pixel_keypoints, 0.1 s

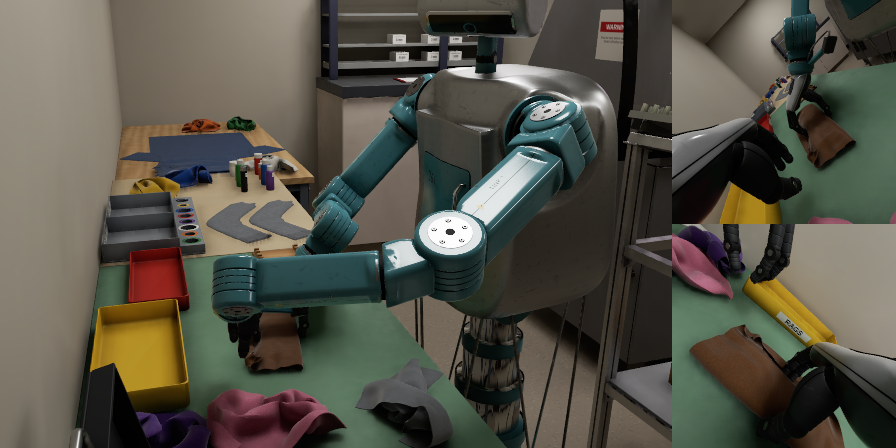R -106 203 1240, -2 95 30, -99 4 -16, 68, tips 16 6 125, 21 89 126, 4 89 125. L -151 188 1055, -6 84 53, 23 53 -81, 22, tips 15 -28 124, 21 -65 126, 4 -65 125. Base. Camera 589, 0 -95 -31

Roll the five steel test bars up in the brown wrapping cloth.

R442568499459655497428659501t501518499i500485500m500493500 L405585500t500500500i500500500m500500500
